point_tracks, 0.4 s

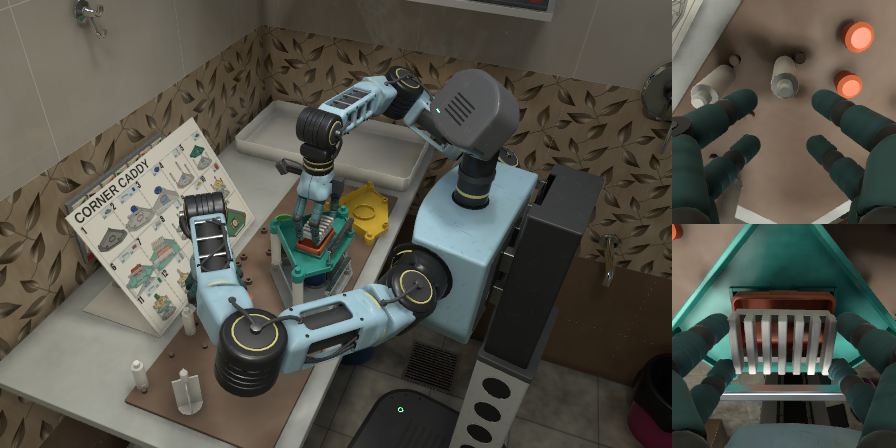R -40 -4 1132, -4 78 62, 40 -56 73, 68, tips 19 -43 131, 19 42 131, -19 40 131, -19 -44 132. L -236 151 1085, -4 78 63, 95 -17 28, 35, tips 19 26 131, 19 -25 131, -19 -25 131, -19 25 131. Base. Camera 904, 4 -78 -63
0: (317.1, 173.1, 1.057)
1: (306.6, 233.3, 1.100)
2: (324.4, 209.7, 1.164)
3: (0.019, -0.043, 0.131)
4: (0.019, 0.042, 0.131)
5: (-0.019, 0.040, 0.131)
6: (-0.019, -0.044, 0.132)
10: (210.8, 253.9, 1.010)
11: (230.6, 295.5, 1.093)
12: (203.1, 301.3, 1.078)
13: (0.019, 0.026, 0.131)
14: (0.019, -0.025, 0.131)
15: (-0.019, -0.025, 0.131)
16: (-0.019, 0.025, 0.131)
base: (0.000, 0.000, 0.000)

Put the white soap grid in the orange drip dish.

0: (316.8, 179.9, 1.067)
1: (308.2, 237.1, 1.116)
2: (322.3, 217.1, 1.169)
3: (0.019, -0.035, 0.131)
4: (0.019, 0.030, 0.131)
5: (-0.019, 0.028, 0.130)
6: (-0.019, -0.035, 0.132)
10: (210.8, 253.8, 1.010)
11: (230.6, 295.5, 1.093)
12: (203.1, 301.2, 1.078)
